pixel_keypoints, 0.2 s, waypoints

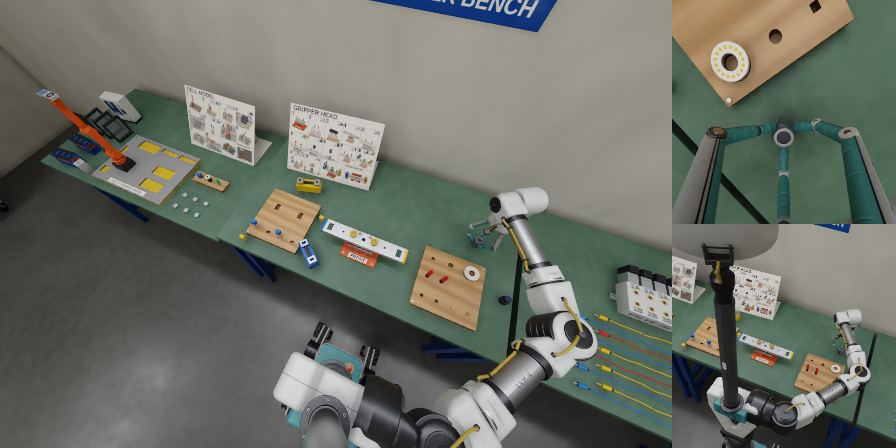R 570 69 997, 0 47 88, -4 -88 47, 30, tips 0 -20 199, 20 11 199, -19 11 199. Base. Camera 973, -1 -47 -88

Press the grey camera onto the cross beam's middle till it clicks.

R657498467641526474638514467t500505498i491496497m508496497 B500500500
